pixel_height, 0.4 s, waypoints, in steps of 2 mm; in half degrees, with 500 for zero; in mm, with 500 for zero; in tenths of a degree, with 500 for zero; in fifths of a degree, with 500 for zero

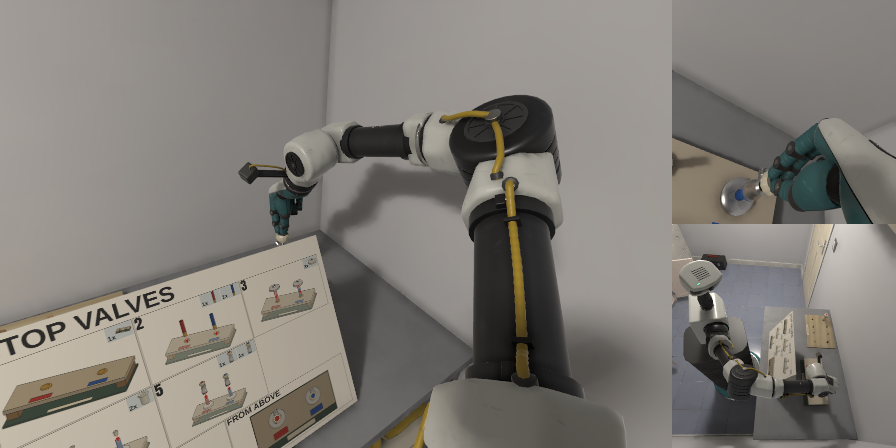R -94 363 623, 0 100 1, -46 -1 89, 0, tips 15 41 125, 24 51 125, 6 52 126, -10 40 66, -22 39 59. Base. Head -55 26. Camera 1406, 3 48 87, 100 -7 0

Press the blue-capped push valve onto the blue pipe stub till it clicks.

R282232515500500500500t502513495i498493497m499493496r500500496l501501497 B500500500
